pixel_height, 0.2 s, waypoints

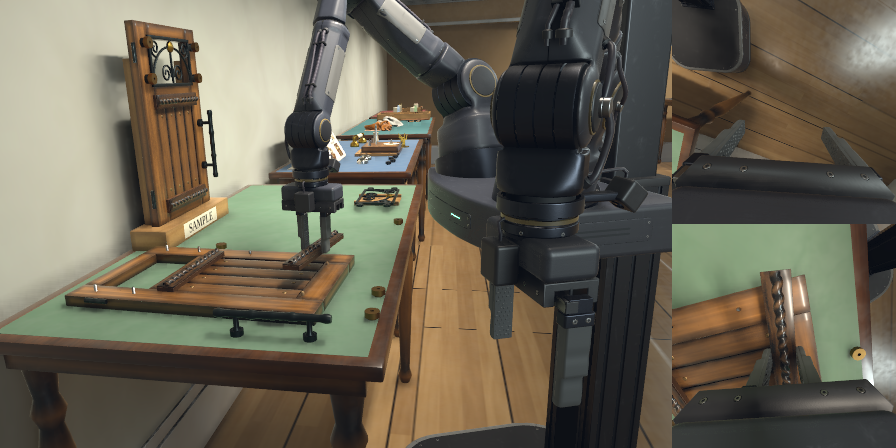R -53 313 1001, 1 100 0, 92 -1 -39, 33. L 169 252 444, 0 100 0, 15 0 -99, 110. Base. Camera 385, -1 26 97, 100 4 0

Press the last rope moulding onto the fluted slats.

R314256063500486500467 L529354133500500500500 B500500500
